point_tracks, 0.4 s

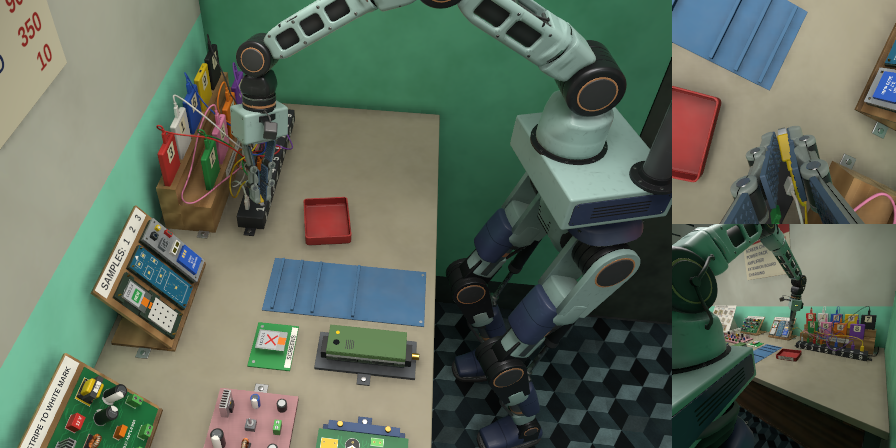R -154 -67 1340, -5 85 52, -82 26 -51, 11. Base. Camera 1044, 0 -71 -71
0: (258.7, 135.3, 1.278)
1: (266.0, 188.0, 1.348)
2: (252.6, 191.7, 1.332)
base: (0.000, 0.000, 0.000)

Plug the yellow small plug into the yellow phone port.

0: (268.0, 94.6, 1.266)
1: (255.6, 139.6, 1.354)
2: (248.1, 141.9, 1.340)
